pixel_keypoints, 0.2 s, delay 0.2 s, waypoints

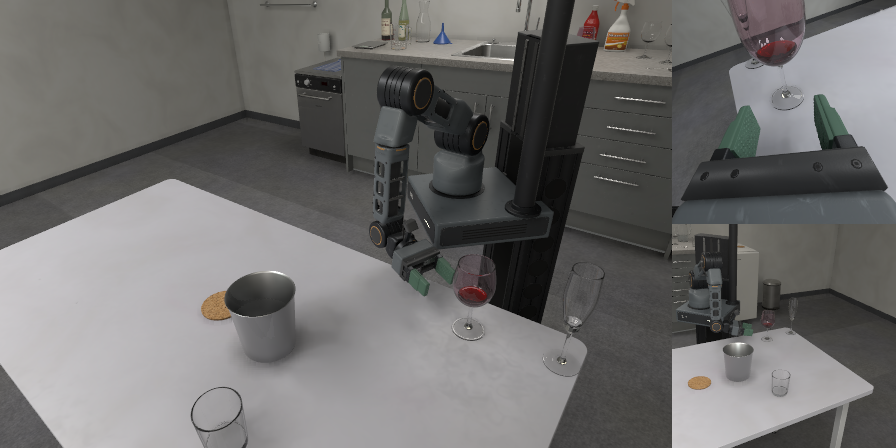R 222 125 967, 50 56 -66, -86 29 -41, 64. Camera 1433, -6 -85 -52

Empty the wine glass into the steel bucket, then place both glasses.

R575547477624587476595608475
